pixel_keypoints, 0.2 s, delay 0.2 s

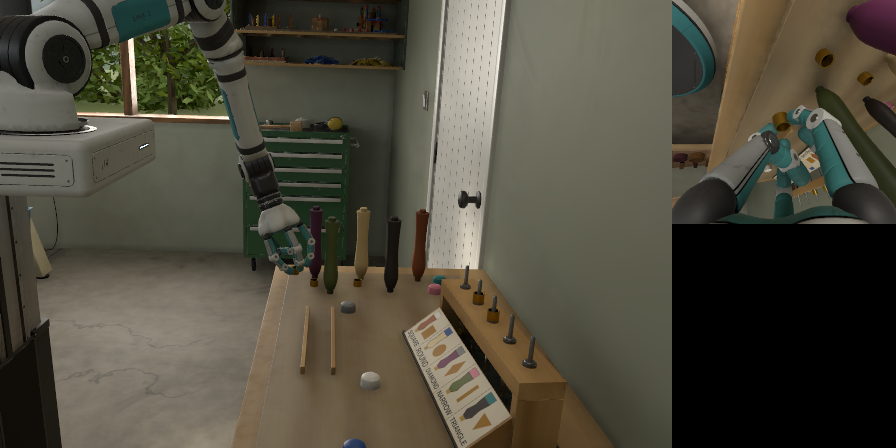R -97 99 1381, 35 93 7, 82 -27 -50, 39, tips 0 28 100, 17 -5 149, 16 22 146, -16 22 146, -15 -6 147. Base. Camera 1418, 3 -96 -27

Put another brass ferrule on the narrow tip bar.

R466491431476571428493564427t500500500i492501496m500500500r500500500l507501496
